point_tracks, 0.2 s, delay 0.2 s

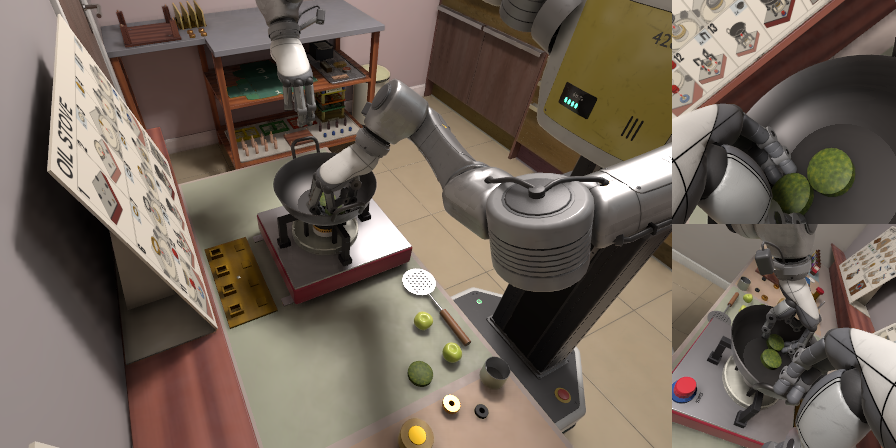R -74 -243 873, -1 72 69, 26 67 -70, 46, tips 14 20 134, 26 82 135, 7 82 135, -11 44 71. L -2 -31 803, -1 72 70, 90 -29 31, 36, tips 14 -24 134, 26 -75 136, 7 -76 135, -11 -45 65. Base. Camera 699, 1 -72 -69
0: (298.1, 56.5, 0.790)
1: (298.2, 104.9, 0.896)
2: (304.2, 119.3, 0.850)
3: (0.014, 0.020, 0.134)
4: (0.026, 0.082, 0.135)
5: (0.007, 0.082, 0.135)
6: (-0.011, 0.044, 0.071)
10: (334.5, 158.0, 0.719)
11: (346.2, 203.8, 0.812)
12: (321.1, 211.5, 0.794)
13: (0.014, -0.024, 0.134)
14: (0.026, -0.075, 0.136)
15: (0.007, -0.076, 0.135)
16: (-0.011, -0.045, 0.065)
base: (0.000, 0.000, 0.000)

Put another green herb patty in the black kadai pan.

0: (299.7, 57.0, 0.796)
1: (300.0, 105.0, 0.902)
2: (305.5, 119.4, 0.856)
3: (0.013, 0.020, 0.134)
4: (0.025, 0.082, 0.135)
10: (334.5, 158.1, 0.719)
11: (345.4, 204.2, 0.811)
12: (321.9, 211.4, 0.794)
13: (0.014, -0.025, 0.134)
14: (0.026, -0.074, 0.135)
15: (0.007, -0.074, 0.135)
